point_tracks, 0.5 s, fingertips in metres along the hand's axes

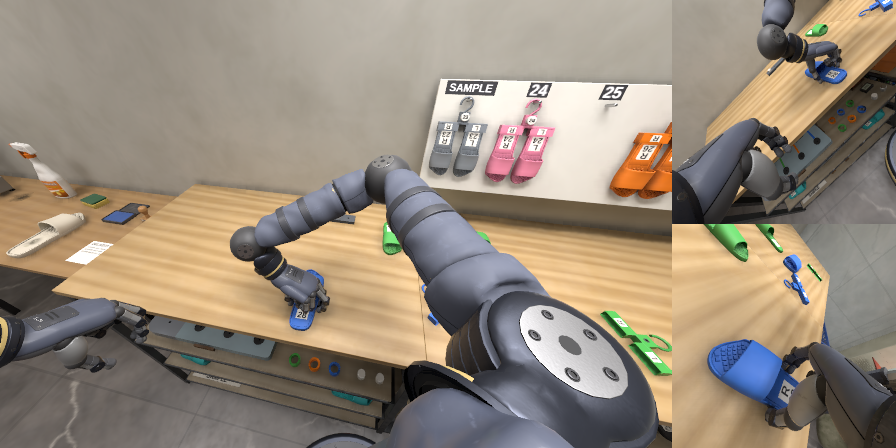R -78 204 575, -1 83 56, 99 9 -12, 61, tips 15 8 124, 24 83 125, 6 84 126, -10 40 66, -22 39 59. L -363 211 383, 0 77 64, -38 59 -71, 31, tips 15 -23 124, 24 -68 125, 6 -70 125, -10 -41 66, -21 -39 59. Base. Head -38 40. Camera 541, 0 -77 -64
0: (301.5, 269.1, 0.508)
1: (289.4, 300.4, 0.579)
2: (320.3, 304.7, 0.570)
3 thumb: (0.015, 0.008, 0.124)
4 index: (0.024, 0.083, 0.125)
5 middle: (0.006, 0.084, 0.126)
6 ring: (-0.010, 0.040, 0.066)
7 little: (-0.022, 0.039, 0.059)
10: (69.1, 310.0, 0.306)
11: (106.2, 361.7, 0.365)
12: (137.5, 332.6, 0.401)
13 thumb: (0.015, -0.023, 0.124)
14 index: (0.024, -0.068, 0.125)
15 middle: (0.006, -0.070, 0.125)
16 ring: (-0.010, -0.041, 0.066)
17 little: (-0.021, -0.039, 0.059)
base: (0.000, 0.000, 0.000)
head: (-0.661, 0.697)

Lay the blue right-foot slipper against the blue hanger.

0: (301.0, 265.4, 0.501)
1: (292.8, 298.0, 0.572)
2: (315.7, 301.3, 0.565)
3 thumb: (0.016, 0.024, 0.124)
4 index: (0.023, 0.075, 0.125)
5 middle: (0.006, 0.075, 0.124)
6 ring: (-0.010, 0.040, 0.060)
7 little: (-0.020, 0.039, 0.056)
10: (73.7, 311.5, 0.312)
11: (112.6, 361.9, 0.371)
12: (141.2, 332.9, 0.407)
13 thumb: (0.015, -0.025, 0.124)
14 index: (0.024, -0.069, 0.125)
15 middle: (0.007, -0.070, 0.125)
17 little: (-0.021, -0.039, 0.060)
